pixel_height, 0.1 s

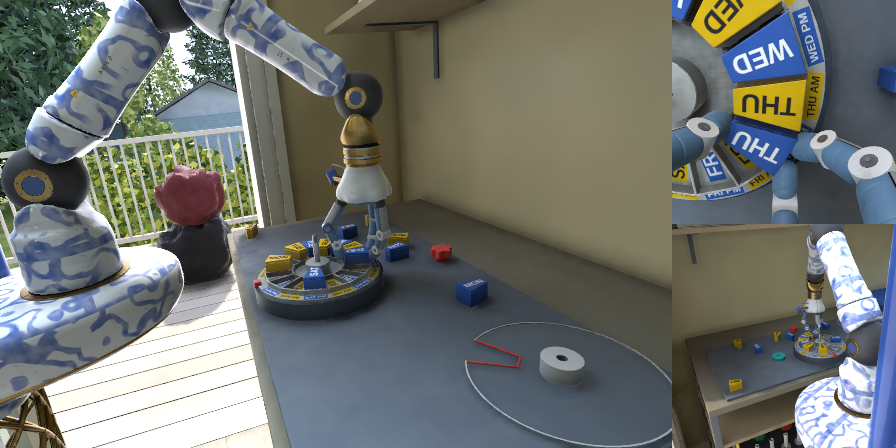R 30 243 639, -2 100 4, 100 2 8, 32, tips 0 -46 147, 11 7 147, -11 7 146. Base. Camera 318, -3 29 96, 100 10 0

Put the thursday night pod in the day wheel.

R366248075500500500518t500485499i506504499m494504499
